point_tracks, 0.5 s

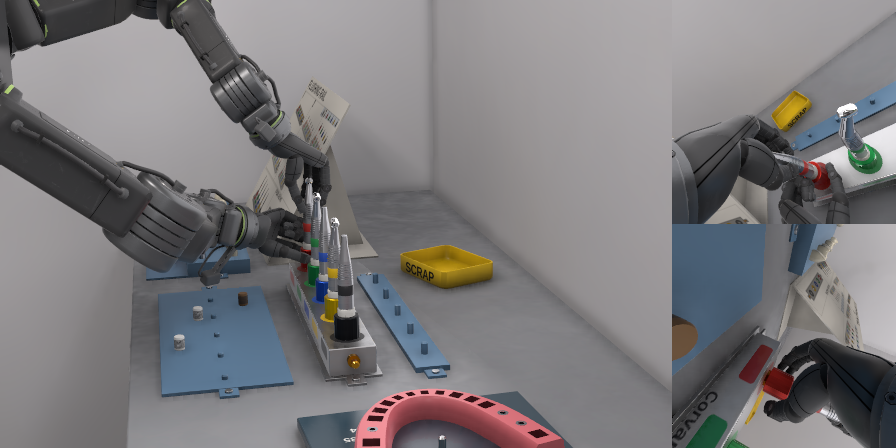R -38 47 1674, 92 37 8, 1 -24 97, 40, tips 13 13 104, 20 67 105, 5 66 105, -8 34 53, -18 34 47. L -41 -28 1654, 2 97 25, -91 11 -39, 8, tips 14 -28 104, 19 -50 105, 3 -48 105, -11 -44 102, -23 -45 92. Base. Camera 514, -3 -97 -25
0: (237.2, 224.8, 1.664)
1: (309.7, 259.4, 1.644)
2: (311.0, 248.7, 1.703)
3: (0.013, 0.013, 0.104)
4: (0.020, 0.067, 0.105)
5: (0.005, 0.066, 0.105)
6: (-0.008, 0.034, 0.053)
7: (-0.018, 0.034, 0.047)
10: (306.0, 125.6, 1.625)
11: (299.1, 205.2, 1.649)
12: (316.4, 203.2, 1.660)
13: (0.014, -0.028, 0.104)
14: (0.019, -0.050, 0.105)
15: (0.003, -0.048, 0.105)
16: (-0.011, -0.044, 0.102)
17: (-0.023, -0.045, 0.092)
base: (0.000, 0.000, 0.000)

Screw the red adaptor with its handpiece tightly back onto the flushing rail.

0: (237.8, 229.2, 1.637)
1: (314.6, 259.4, 1.644)
2: (306.5, 249.1, 1.701)
3: (0.013, 0.014, 0.104)
4: (0.020, 0.066, 0.106)
5: (0.005, 0.067, 0.105)
6: (-0.008, 0.034, 0.056)
7: (-0.017, 0.033, 0.050)
10: (304.8, 125.5, 1.625)
11: (302.5, 203.2, 1.661)
12: (313.0, 204.7, 1.650)
13: (0.014, -0.045, 0.098)
14: (0.017, -0.039, 0.101)
15: (0.003, -0.040, 0.102)
